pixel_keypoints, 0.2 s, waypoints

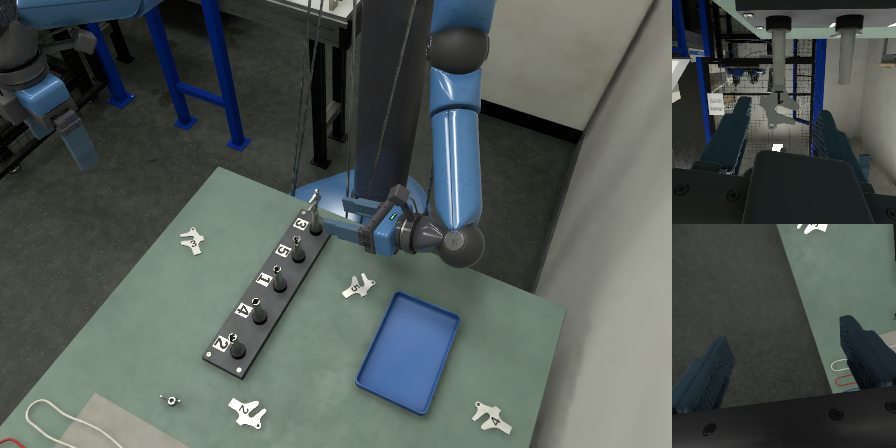R -395 -117 767, 0 58 82, 80 49 -34, 94. L 8 -15 943, -84 -21 49, -51 58 -63, 57. Base. Camera 869, 0 -58 -82

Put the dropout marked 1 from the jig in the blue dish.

R190279500 L557503515485500511506462510 B500500500
